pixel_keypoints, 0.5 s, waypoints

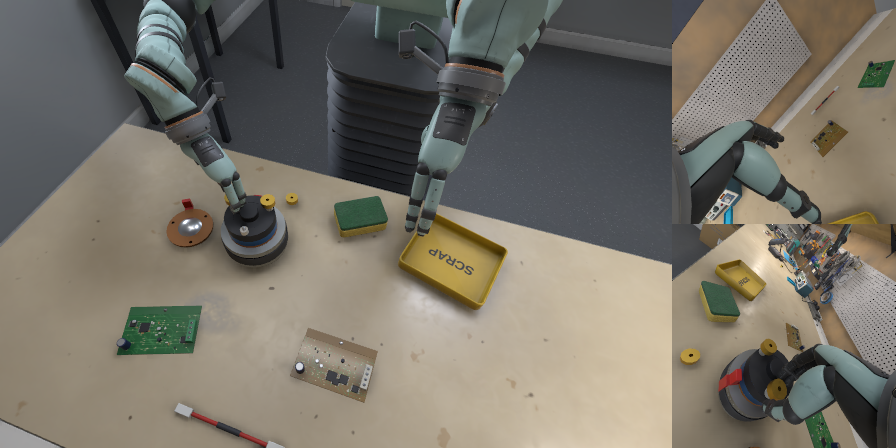R -179 -49 627, -2 56 83, 63 65 -42, 31, tips 14 18 104, 17 61 106, 3 61 105. L 105 -37 444, -1 57 82, 32 -78 54, 81, tips 13 10 103, 18 -89 104, 3 -90 105. Base. Camera 1353, 2 -57 -82

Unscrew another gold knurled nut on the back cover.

R376379499403444500387472497t499500500i501499500m500499500 L612332500 B500500500
